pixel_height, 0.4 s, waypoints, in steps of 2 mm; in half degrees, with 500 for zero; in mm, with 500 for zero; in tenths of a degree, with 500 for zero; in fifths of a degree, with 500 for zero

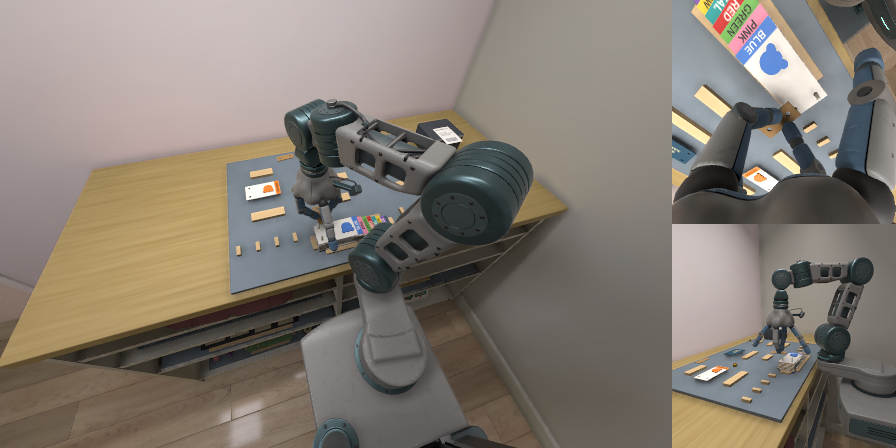R -45 490 404, 0 100 5, -94 2 -35, 7, tips 0 -17 158, 112 0 148, 0 9 157, -111 0 148. Base. Head -17 53. Camera 1545, 0 80 60, 100 0 0

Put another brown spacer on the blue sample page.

R318226526497507500493t500503499i500500500m500496499r500500500 B500500500
